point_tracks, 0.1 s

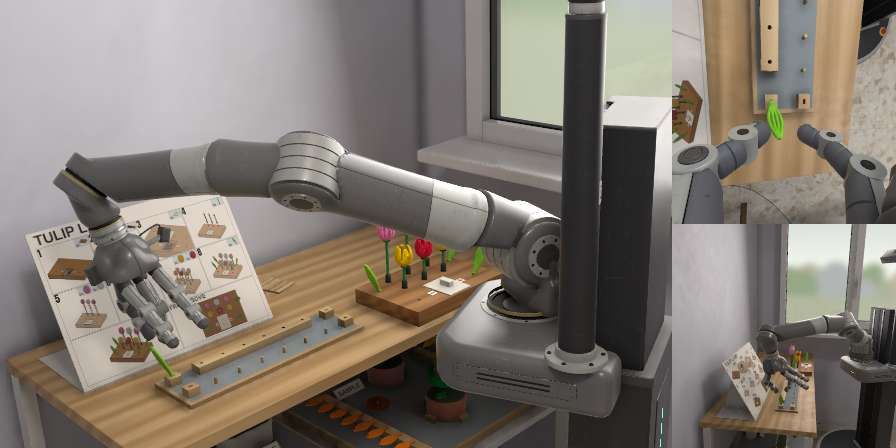R -311 181 1608, 34 89 29, 62 2 -79, 27, tips 0 -26 176, 30 125 157, 0 24 178, -30 125 157. Base. Camera 1608, -6 -94 -33
0: (124.7, 266.8, 1.574)
1: (146.9, 327.0, 1.627)
2: (159.8, 330.0, 1.590)
3: (0.000, -0.026, 0.176)
4: (0.030, 0.125, 0.157)
5: (0.000, 0.024, 0.178)
6: (-0.030, 0.125, 0.157)
base: (0.000, 0.000, 0.000)

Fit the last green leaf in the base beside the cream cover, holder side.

0: (126.2, 268.1, 1.577)
1: (147.7, 328.4, 1.631)
2: (160.6, 331.5, 1.593)
6: (-0.030, 0.124, 0.157)
